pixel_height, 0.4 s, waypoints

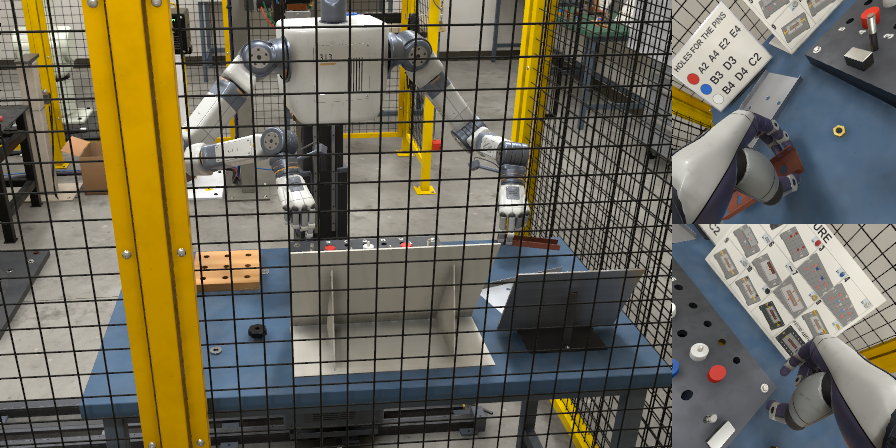R -79 752 1592, -1 100 0, 42 0 -91, 21, tips 16 21 124, 15 72 126, 6 43 74, -10 41 66, -22 39 60. L 446 847 1763, 0 100 0, 10 0 99, 29, tips 15 -25 124, 24 -69 125, 6 -69 125, -10 -41 57, -22 -41 51. Base. Camera 910, 0 42 91, 100 0 0

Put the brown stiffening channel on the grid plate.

R302231158500500500499t500500500i501500500m500500500r500500500l501500499 L497215102500490500485t504466486i498519494m500518493r499500500l500500500 B500500500
